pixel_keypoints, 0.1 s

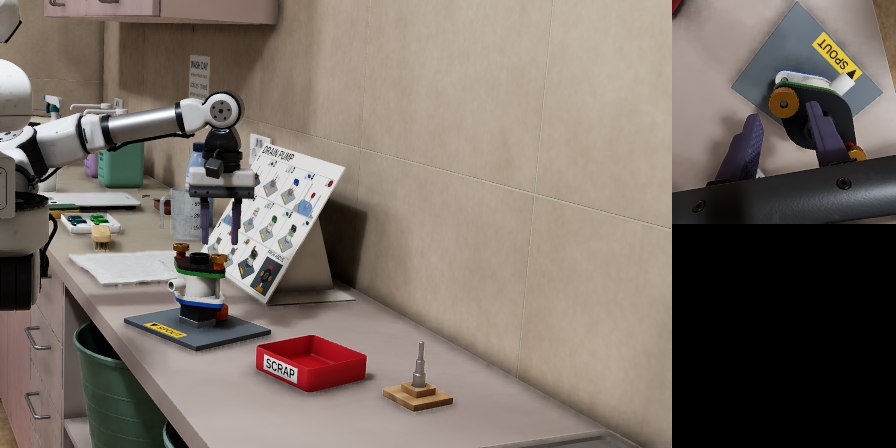R -204 23 1731, -5 98 18, -98 -2 -19, 40. Base. Camera 1434, 6 -98 -18

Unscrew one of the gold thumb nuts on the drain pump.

R386425499401527499367526499
